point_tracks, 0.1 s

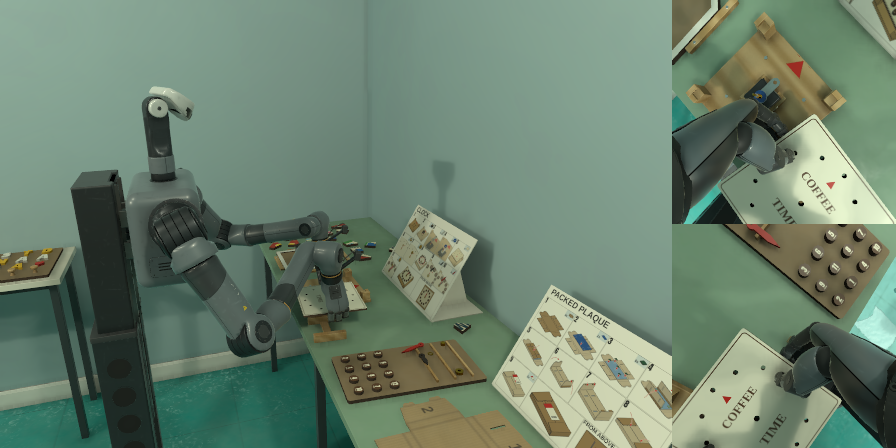R 7 260 1577, -7 44 89, 23 88 -42, 8, tips 17 38 122, 25 66 124, 6 60 125, -14 63 121. L -9 208 1738, 24 88 -42, 8 -45 -89, 8, tips 17 -36 123, 25 -64 124, 6 -58 125, -14 -60 121. Base. Camera 830, -2 -95 -32
0: (340.5, 294.7, 1.470)
1: (336.2, 302.6, 1.583)
2: (338.3, 311.3, 1.571)
3: (0.017, 0.038, 0.122)
4: (0.025, 0.066, 0.124)
5: (0.006, 0.060, 0.125)
6: (-0.014, 0.063, 0.121)
10: (324.2, 252.3, 1.788)
11: (332.6, 282.4, 1.725)
12: (332.0, 285.2, 1.750)
13: (0.017, -0.036, 0.123)
14: (0.025, -0.064, 0.124)
15: (0.006, -0.058, 0.125)
16: (-0.014, -0.060, 0.121)
base: (0.000, 0.000, 0.000)

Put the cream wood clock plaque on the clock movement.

0: (341.7, 283.9, 1.508)
1: (337.3, 293.6, 1.619)
2: (338.8, 299.5, 1.611)
3: (0.018, 0.042, 0.122)
4: (0.025, 0.063, 0.124)
5: (0.006, 0.056, 0.123)
10: (324.1, 244.6, 1.824)
11: (332.7, 274.2, 1.765)
12: (332.3, 276.3, 1.783)
13: (0.017, -0.040, 0.122)
14: (0.025, -0.061, 0.124)
15: (0.006, -0.053, 0.123)
16: (-0.014, -0.058, 0.120)
